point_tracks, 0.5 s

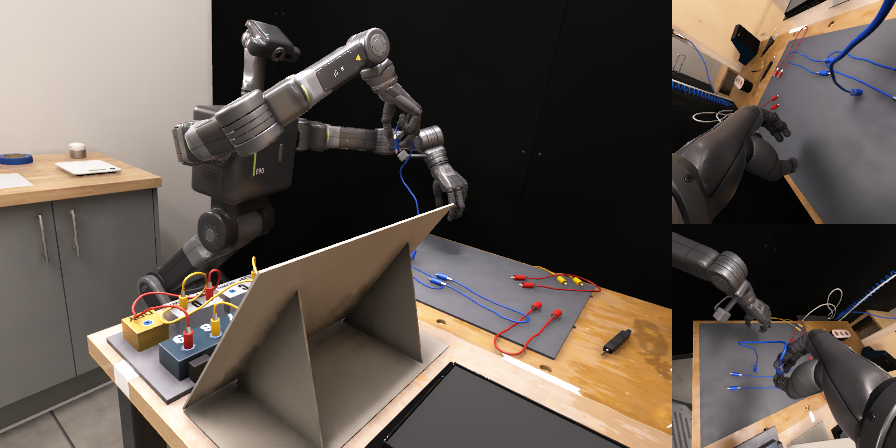R 144 -196 962, -11 88 47, 98 2 19, 6, tips 15 35 124, 25 55 126, 7 57 125, -10 43 56, -22 42 51. L 319 -32 1167, 10 92 39, -41 -32 85, 34, tips 15 -22 125, 24 -72 125, 6 -71 125, -10 -40 66, -22 -39 60. Base. Camera 1292, 8 -95 -32
0: (405.2, 88.2, 0.906)
1: (390.3, 140.0, 0.960)
2: (400.9, 140.6, 0.965)
3: (0.015, 0.035, 0.124)
4: (0.025, 0.055, 0.126)
5: (0.007, 0.057, 0.125)
6: (-0.010, 0.043, 0.056)
7: (-0.022, 0.042, 0.051)
10: (445.9, 171.6, 1.120)
11: (439.8, 209.1, 1.190)
12: (452.0, 214.6, 1.144)
13: (0.015, -0.022, 0.125)
14: (0.024, -0.072, 0.125)
15: (0.006, -0.071, 0.125)
16: (-0.010, -0.040, 0.066)
17: (-0.022, -0.039, 0.060)
base: (0.000, 0.000, 0.000)

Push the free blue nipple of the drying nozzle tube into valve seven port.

0: (387.4, 93.5, 0.899)
1: (374.6, 145.5, 0.954)
2: (382.8, 146.0, 0.957)
3: (0.017, 0.048, 0.119)
4: (0.022, 0.047, 0.123)
5: (0.006, 0.051, 0.122)
6: (-0.010, 0.043, 0.055)
10: (441.2, 173.4, 1.092)
11: (436.2, 211.6, 1.162)
12: (447.6, 217.5, 1.114)
13: (0.015, -0.022, 0.124)
15: (0.006, -0.072, 0.125)
17: (-0.022, -0.040, 0.060)
